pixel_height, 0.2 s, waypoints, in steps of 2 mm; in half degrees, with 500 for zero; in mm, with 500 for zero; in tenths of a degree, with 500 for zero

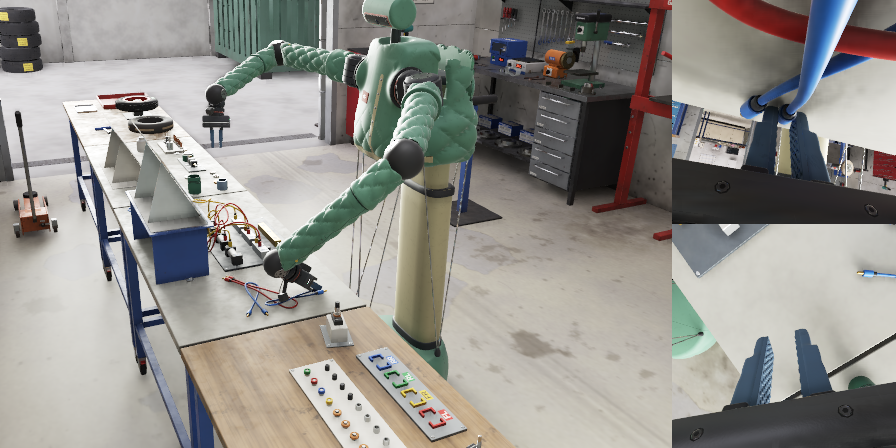R -481 771 2700, 2 94 -33, -100 0 -8, 21. L -43 1030 1949, 56 64 52, -68 0 73, 13. Base. Camera 1866, 1 38 92, 100 -2 0

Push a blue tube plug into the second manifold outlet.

R216144548500501500500 L315286418500500500488 B500500500
